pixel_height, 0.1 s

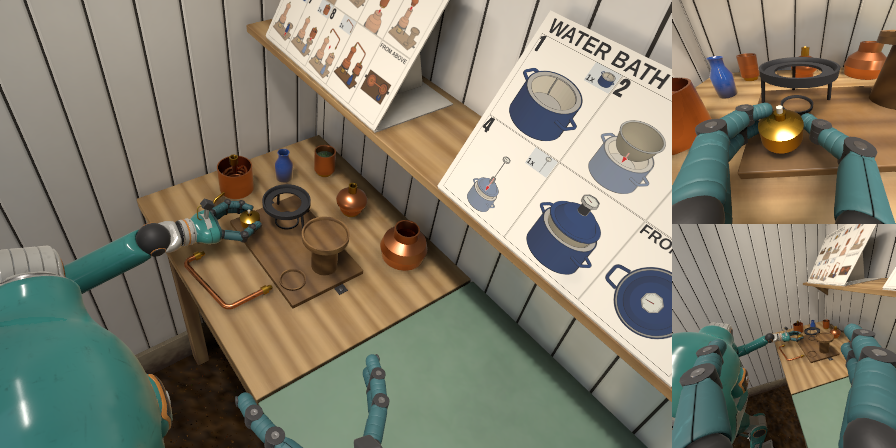R 1 551 294, -36 6 93, 93 10 35, 126, tips 0 -75 146, 12 74 147, -12 74 147. L -162 918 932, 83 19 53, 52 9 -85, 35, tips 0 27 145, 12 -20 145, -12 -31 147. Base. Camera 966, 3 71 71, 100 -5 0

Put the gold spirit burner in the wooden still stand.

R312388415t500500500i500500500m500500500 L256220044500508500485t500490498i500501499m500515497 B500500500
